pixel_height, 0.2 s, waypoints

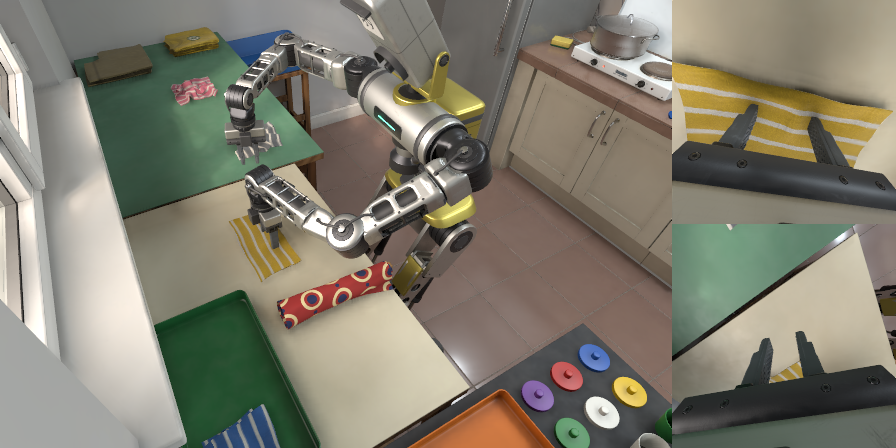R -261 805 1058, 0 100 0, 99 0 16, 31. L -187 904 831, 1 100 0, 49 0 -87, 66. Base. Camera 919, 0 72 70, 100 0 0

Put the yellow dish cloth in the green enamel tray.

R249158113 L269236012500500500497 B500500500
